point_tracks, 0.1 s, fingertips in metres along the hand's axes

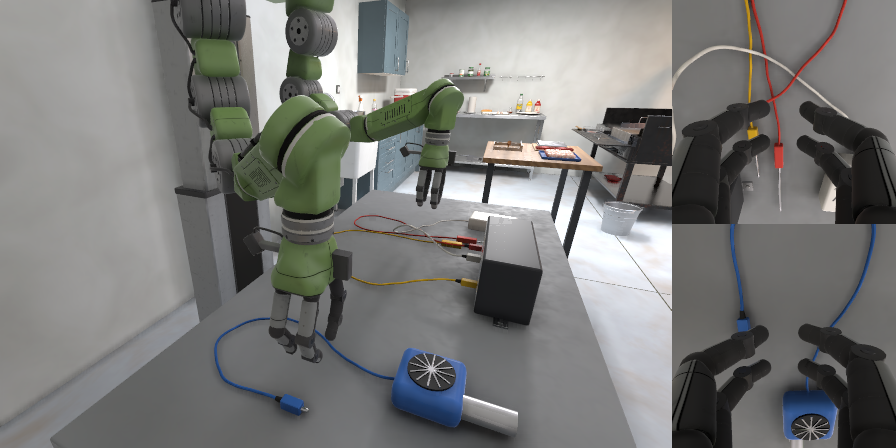R -33 150 448, -1 92 38, 40 -35 85, 26, tips 18 -21 147, 18 21 147, -18 21 146, -18 -21 146. L 248 -64 906, -3 92 38, 43 -34 84, 25, tips 18 21 147, 18 -20 147, -18 -21 147, -18 21 147. Base. Camera 378, 0 -93 -37
0: (307.9, 255.5, 0.403)
1: (301.7, 347.8, 0.429)
2: (317.9, 325.9, 0.468)
3 thumb: (0.018, -0.021, 0.147)
4 index: (0.018, 0.021, 0.147)
5 middle: (-0.018, 0.021, 0.146)
6 ring: (-0.018, -0.021, 0.146)
10: (434.2, 154.1, 0.860)
11: (429.7, 196.8, 0.925)
12: (426.3, 201.6, 0.887)
13 thumb: (0.018, 0.021, 0.147)
14 index: (0.018, -0.020, 0.147)
15 middle: (-0.018, -0.021, 0.147)
16 ring: (-0.018, 0.021, 0.147)
base: (0.000, 0.000, 0.000)

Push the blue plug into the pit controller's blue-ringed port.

0: (276.7, 274.9, 0.383)
1: (272.5, 370.9, 0.408)
2: (291.9, 346.0, 0.447)
3 thumb: (0.018, -0.022, 0.147)
5 middle: (-0.018, 0.021, 0.147)
10: (434.1, 154.2, 0.860)
11: (429.7, 196.9, 0.925)
12: (426.2, 201.6, 0.887)
14 index: (0.018, -0.021, 0.147)
